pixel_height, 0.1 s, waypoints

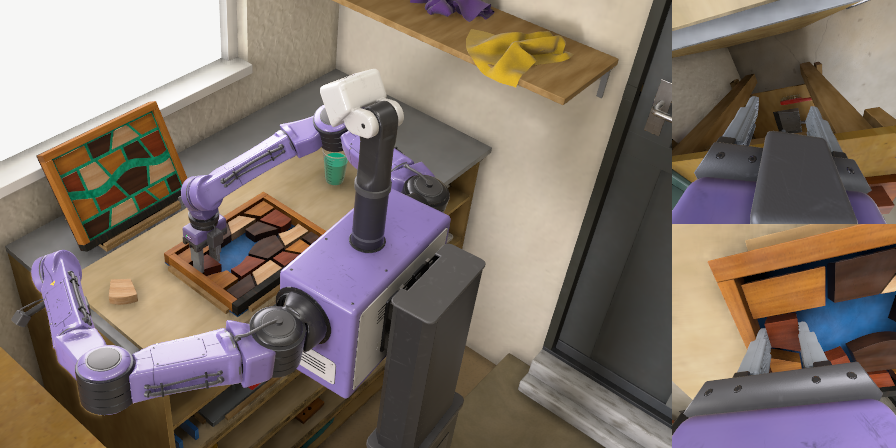R -237 1408 1472, 0 100 0, 66 0 75, 40. L -480 1381 1176, 0 100 0, 44 0 -90, 70. Base. Camera 1457, 3 65 76, 100 -5 0

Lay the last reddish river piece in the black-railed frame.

R206261045500501500497 L073344076500500499500 B500500500
